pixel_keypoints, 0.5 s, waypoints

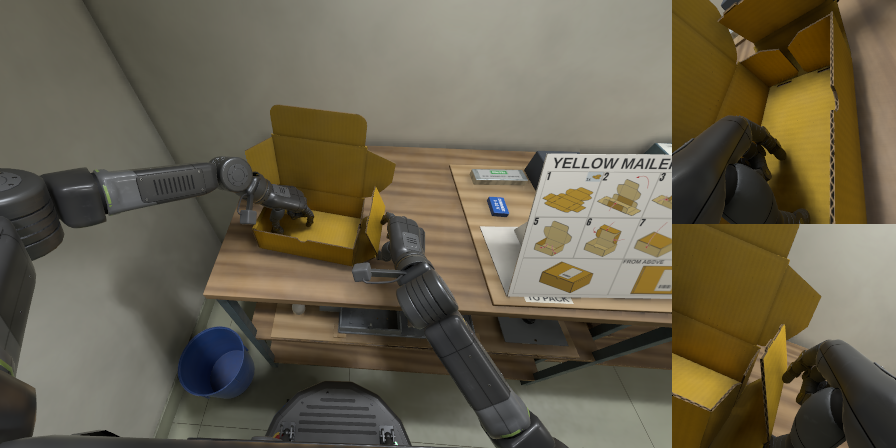R 102 30 627, -22 10 97, 21 -97 15, 38, tips 14 10 124, 15 84 126, 6 43 74, -10 40 66, -22 39 60. L -106 6 716, 1 61 79, -95 24 -18, 38, tips 16 -10 124, 15 -82 125, 6 -43 73, -10 -40 65, -21 -39 58. Base. Head 2 50. Camera 1402, 0 -62 -78

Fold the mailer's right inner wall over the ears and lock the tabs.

R565509497539532498543500497t502500500i500499500m500500501r500499500l500500500 L451464522448514519466508517t499499501i499500500m500500499r500500500l501500499 B500500500
